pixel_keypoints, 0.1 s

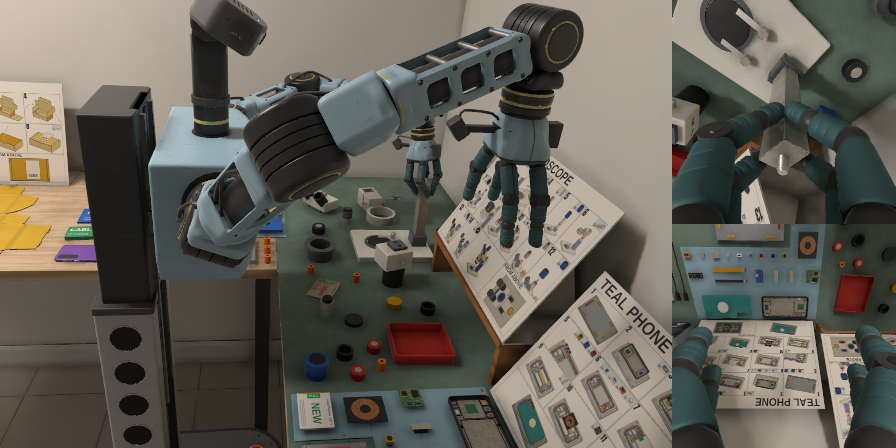R 215 -15 729, -7 89 46, -14 -46 88, 112, tips 19 -66 131, 19 66 131, -19 66 131, -19 -66 131. L 224 -86 1424, 6 94 33, 70 -28 66, 0, tips 20 8 131, 19 -7 131, -19 -10 131, -19 8 130. Base. Camera 1530, 7 -89 -46

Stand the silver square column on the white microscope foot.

L584385504t499486493i501522488m501523488r501480489 B500500500
